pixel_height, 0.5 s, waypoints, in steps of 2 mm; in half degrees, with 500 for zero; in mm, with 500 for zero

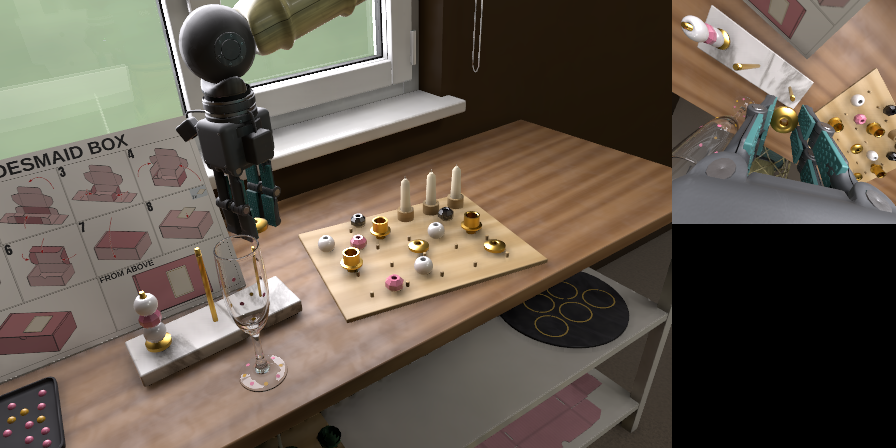R -144 347 619, 1 100 0, 62 0 78, 31. Camera 1286, -4 51 86, 100 8 0

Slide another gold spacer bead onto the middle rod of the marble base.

R193231470501491501489
